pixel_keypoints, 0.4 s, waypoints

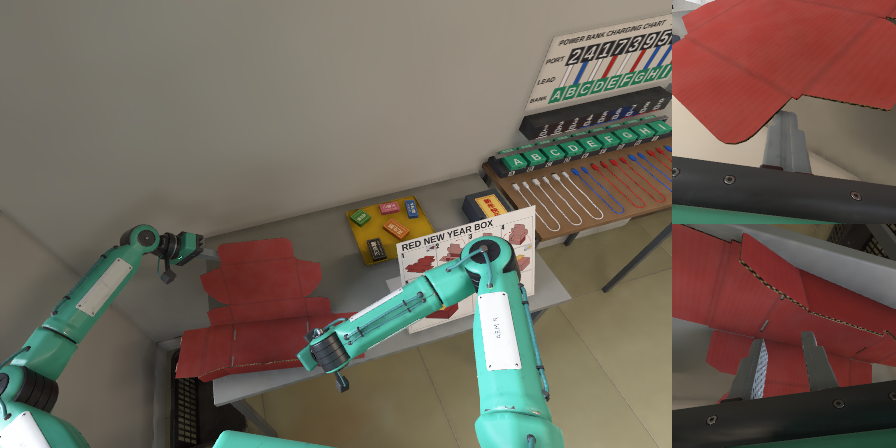R -62 324 976, -25 27 93, -75 55 -36, 33. L -334 90 1032, 67 24 70, -72 41 56, 0. Base. Camera 1872, -5 -62 -78

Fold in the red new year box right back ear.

R509626553499629543490661526 L340534500 B500500500
